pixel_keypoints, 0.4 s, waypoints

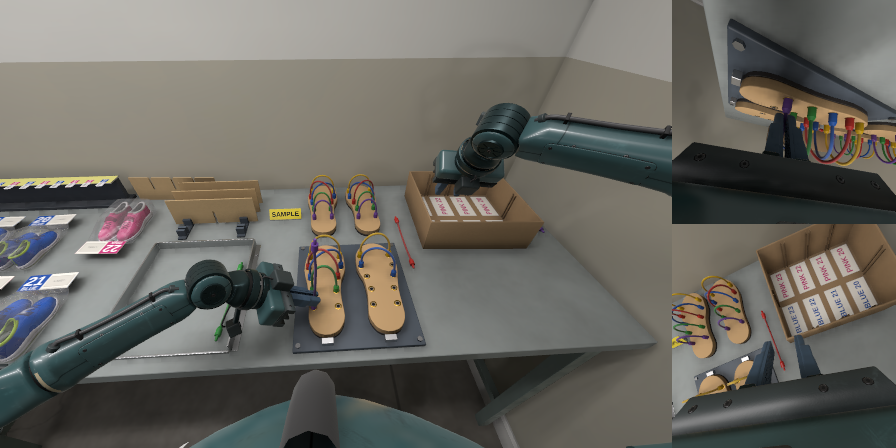R 249 -76 579, 6 27 96, 99 10 -9, 30. L -49 154 542, 72 29 63, -36 -61 70, 4. Base. Camera 539, 0 -75 -66

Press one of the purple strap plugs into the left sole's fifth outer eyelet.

R634407501 L424598504473599511478619497 B500500500
